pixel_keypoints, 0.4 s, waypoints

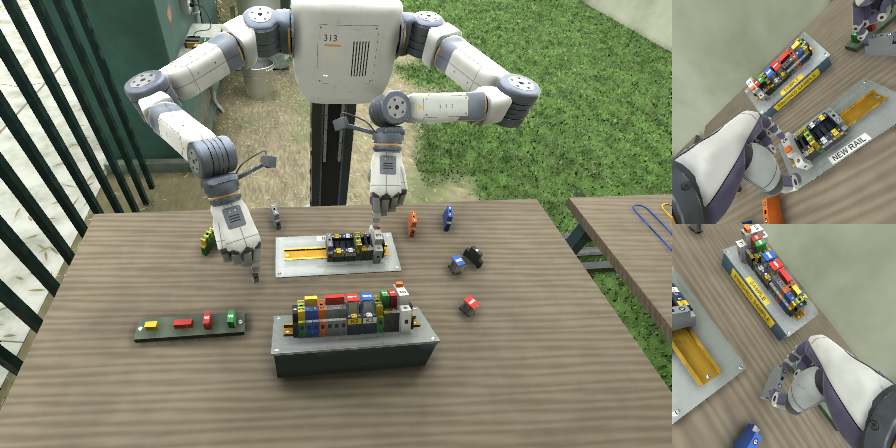R -177 76 766, -6 69 72, 47 66 -59, 22, tips 15 20 124, 15 70 125, 7 44 67, -10 40 60, -21 40 54. L 87 -29 838, -6 69 72, -2 -72 69, 39, tips 15 -9 124, 15 -84 125, 6 -43 74, -10 -40 66, -21 -39 60. Base. Camera 693, 5 -69 -72

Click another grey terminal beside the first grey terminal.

R462464553463518543464532553t501515497i502486497m500501496r500501497l500501497 L588404547575453539578476546t500500500i500500500m500500500r500500500l501500499 B500500500
